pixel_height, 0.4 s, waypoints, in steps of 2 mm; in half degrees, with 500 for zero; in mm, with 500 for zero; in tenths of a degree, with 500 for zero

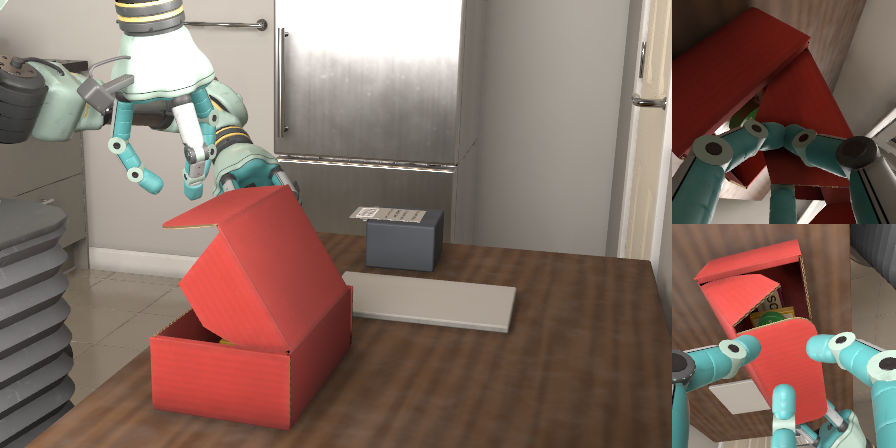R -150 179 866, 11 97 21, -52 -13 85, 38, tips 0 -27 147, 23 13 147, -24 14 146. L -68 295 1058, 42 54 -73, 87 -48 14, 2, tips 0 6 146, 7 -2 146, -12 -8 149. Base. Camera 1205, 0 25 97, 100 -2 0

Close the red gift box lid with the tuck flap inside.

R257157517480527525501i500500500m500500500 L277239454500500500498t500492496i489505494m517511489 B500500500
